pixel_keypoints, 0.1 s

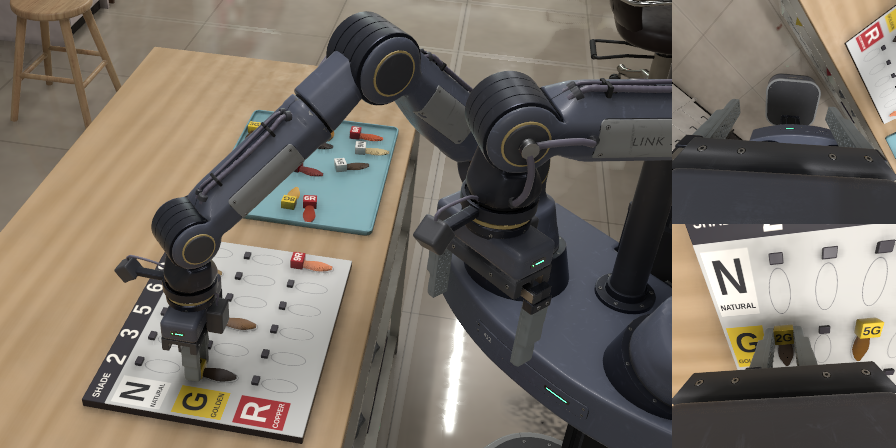R -190 190 1206, -4 80 59, 19 -58 79, 23. L 142 92 884, -3 80 60, -59 -50 64, 110. Camera 1748, 3 -80 -59

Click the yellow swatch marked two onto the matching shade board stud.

R356605500355725495368682504 L657493500
